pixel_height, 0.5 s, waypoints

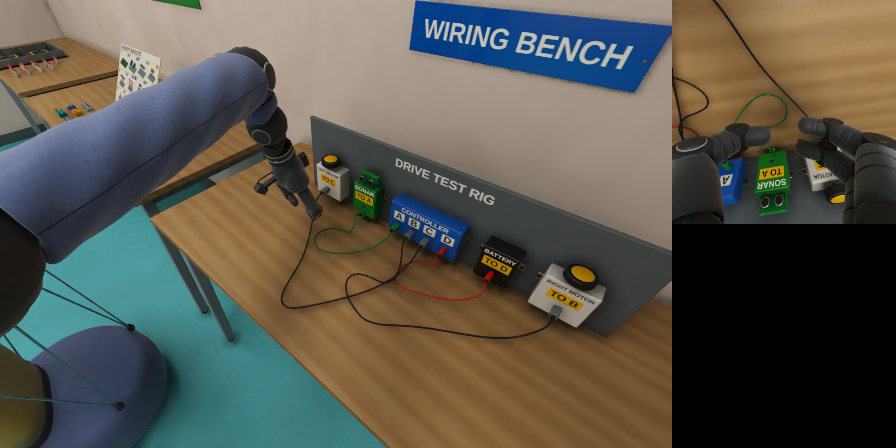R -84 509 625, 18 95 24, -58 -10 81, 30, tips 0 -27 158, 15 25 160, -15 25 160. Base. Camera 648, -1 67 74, 100 1 0

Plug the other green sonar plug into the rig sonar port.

R329222025477557529499t500499500i500499500m500500499 B500500500
